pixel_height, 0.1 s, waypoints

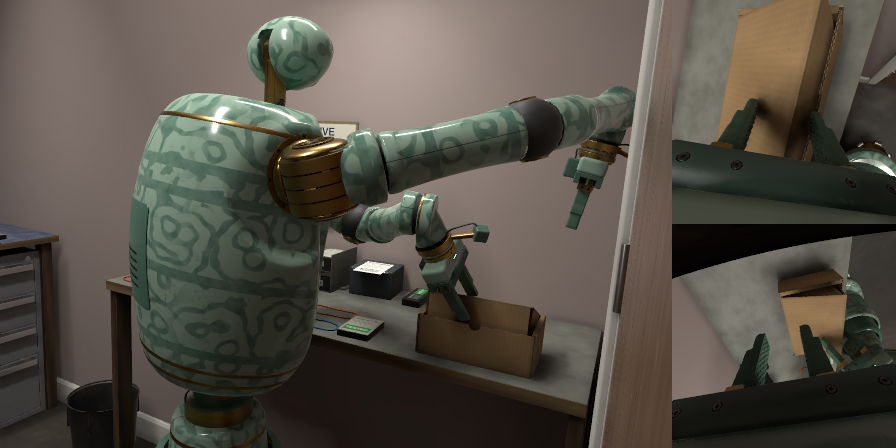R 459 133 992, -18 98 9, -45 0 -89, 36. L 264 297 971, 54 82 21, -40 46 -79, 57. Base. Camera 410, 1 16 99, 100 -5 0

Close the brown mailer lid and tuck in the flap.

R572220276500500500500 L464309100465500518499 B500500500
